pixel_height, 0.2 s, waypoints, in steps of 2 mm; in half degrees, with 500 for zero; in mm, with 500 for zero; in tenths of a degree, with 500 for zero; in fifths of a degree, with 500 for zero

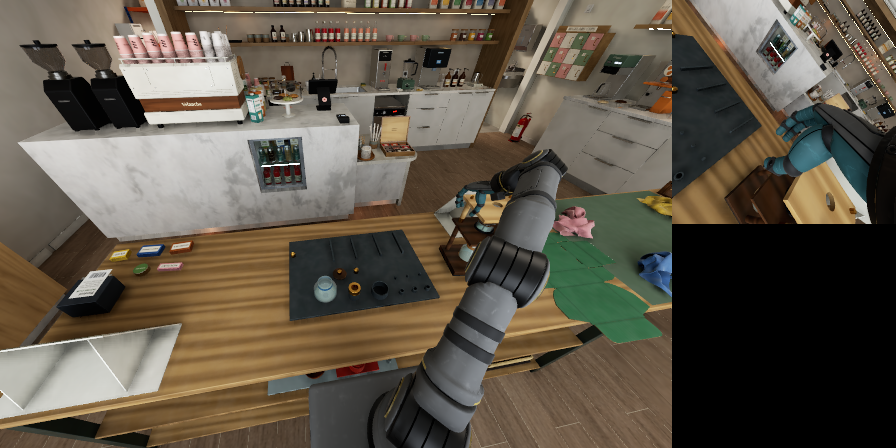R 399 417 547, -2 100 1, -34 -2 94, 34, tips 12 16 105, 20 63 105, 5 63 105. Base. Head -9 41. Camera 1571, 0 66 75, 100 0 0

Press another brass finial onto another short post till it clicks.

R465208577500500500501t500500500i500500500m500500500 B501554499 E501500
